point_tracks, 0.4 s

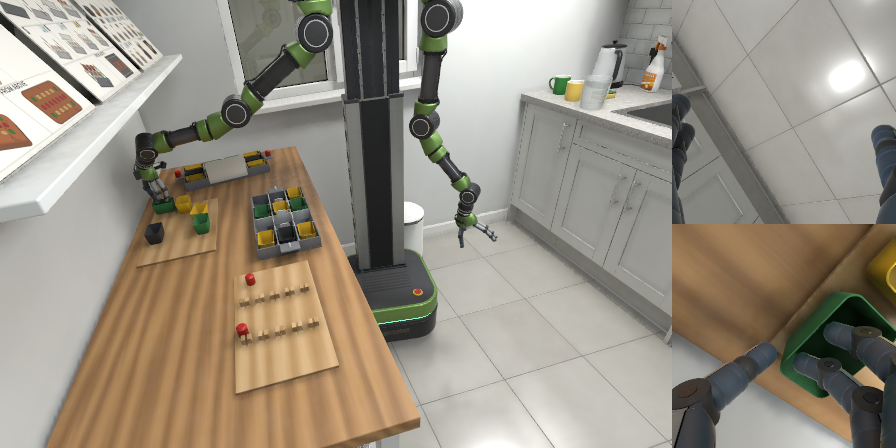R -712 -102 1479, 11 84 53, 85 20 -48, 22, tips 0 -14 146, 12 37 147, -12 13 147. L 622 76 1637, 52 82 23, -70 26 66, 126, tips 0 75 145, 12 -74 147, -12 -74 147. Base. Camera 1539, -10 -84 -53
0: (144.7, 169.6, 1.415)
1: (152.8, 196.4, 1.489)
2: (159.4, 198.1, 1.469)
3: (0.000, -0.014, 0.146)
4: (0.012, 0.037, 0.147)
5: (-0.012, 0.013, 0.147)
10: (464.2, 217.7, 1.610)
11: (461.0, 243.9, 1.685)
12: (492.6, 236.2, 1.588)
13: (0.000, 0.075, 0.145)
14: (0.012, -0.074, 0.147)
15: (-0.012, -0.074, 0.147)
base: (0.000, 0.000, 0.000)

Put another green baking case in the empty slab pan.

0: (145.0, 170.0, 1.416)
1: (153.3, 196.9, 1.489)
2: (159.2, 198.4, 1.471)
3: (0.000, -0.011, 0.146)
5: (-0.012, 0.009, 0.146)
10: (464.3, 217.7, 1.610)
11: (461.0, 243.9, 1.685)
12: (492.6, 236.3, 1.588)
